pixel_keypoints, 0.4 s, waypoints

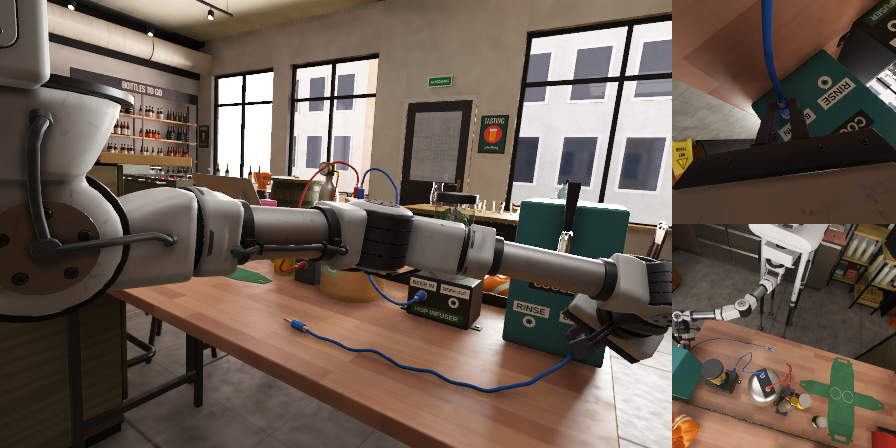R 424 200 642, 8 51 86, -69 -59 42, 16. Camera 327, 6 -99 -15

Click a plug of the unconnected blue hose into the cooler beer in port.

R777634531745669532734658522
